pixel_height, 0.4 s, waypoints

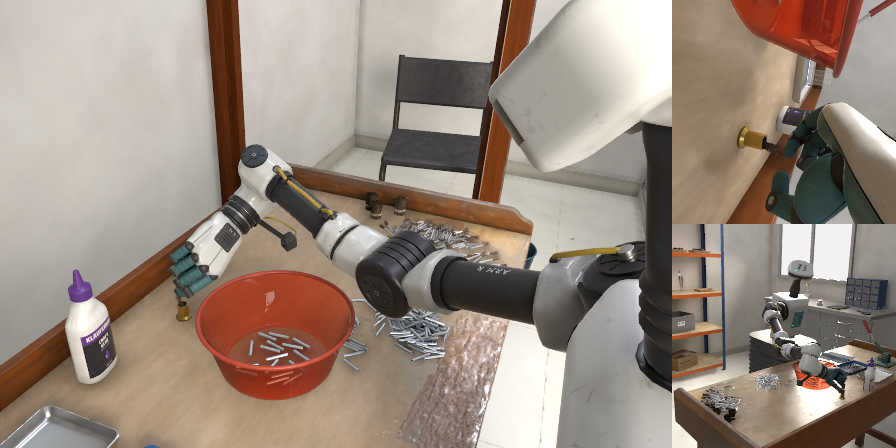R -252 548 783, -80 60 -4, 5 -1 -100, 7, tips 18 31 106, 18 63 108, 6 43 74, -10 40 66, -21 39 60. Camera 600, 1 48 88, 100 -3 0

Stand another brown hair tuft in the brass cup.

R205252088462543500501t500500500i500500500m500500500r500500500l500500500
